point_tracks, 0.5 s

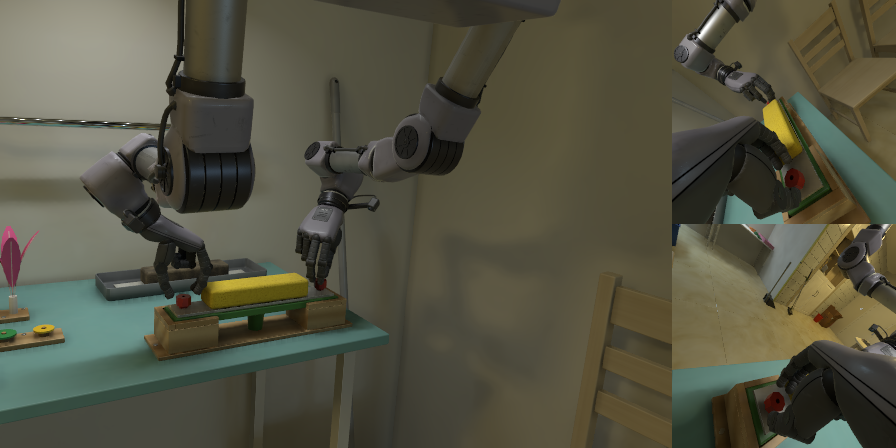R -30 101 1124, -14 98 16, -29 11 -95, 32, tips 15 23 124, 23 70 126, 5 70 126, -11 40 65, -27 37 59. L -267 113 973, -4 96 28, -83 12 -55, 32, tips 15 -23 125, 23 -70 125, 5 -70 125, -11 -40 65, -27 -38 59. Base. Camera 431, 7 -98 -20
0: (328.7, 215.1, 1.105)
1: (324.2, 270.6, 1.149)
2: (316.2, 275.7, 1.099)
3: (0.015, 0.023, 0.124)
4: (0.023, 0.070, 0.126)
5: (0.005, 0.070, 0.126)
6: (-0.011, 0.040, 0.065)
7: (-0.027, 0.037, 0.059)
10: (180.0, 221.7, 0.940)
11: (167.6, 290.3, 0.959)
12: (196.7, 284.8, 0.988)
13: (0.015, -0.023, 0.125)
14: (0.023, -0.070, 0.125)
15: (0.005, -0.070, 0.125)
16: (-0.011, -0.040, 0.065)
17: (-0.027, -0.038, 0.059)
base: (0.000, 0.000, 0.000)

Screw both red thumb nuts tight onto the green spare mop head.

0: (324.1, 218.8, 1.112)
1: (313.3, 274.6, 1.148)
2: (325.8, 280.3, 1.104)
3: (0.015, 0.024, 0.124)
5: (0.005, 0.071, 0.125)
6: (-0.012, 0.040, 0.065)
7: (-0.027, 0.037, 0.060)
10: (184.9, 228.4, 0.942)
11: (176.1, 299.2, 0.951)
12: (188.9, 287.9, 1.000)
13: (0.016, -0.023, 0.124)
14: (0.022, -0.070, 0.125)
16: (-0.011, -0.040, 0.066)
